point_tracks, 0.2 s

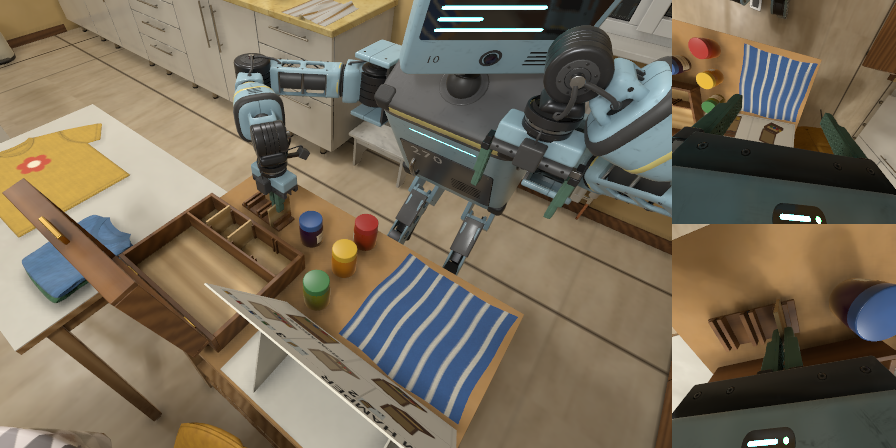R -150 -47 968, -2 67 74, 76 50 -42, 4. L 284 -51 601, -2 66 75, 79 47 -40, 110. Base. Camera 757, 2 -67 -75
0: (272.3, 168.8, 0.879)
1: (273.9, 202.6, 0.973)
2: (280.3, 207.0, 0.963)
10: (544.4, 127.5, 0.512)
11: (553.4, 209.8, 0.575)
12: (474.1, 174.5, 0.627)
base: (0.000, 0.000, 0.000)

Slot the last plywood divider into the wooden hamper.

0: (270.9, 160.6, 0.856)
1: (273.0, 196.4, 0.950)
2: (278.5, 200.1, 0.941)
10: (544.3, 127.5, 0.512)
11: (553.3, 209.8, 0.575)
12: (474.0, 174.5, 0.627)
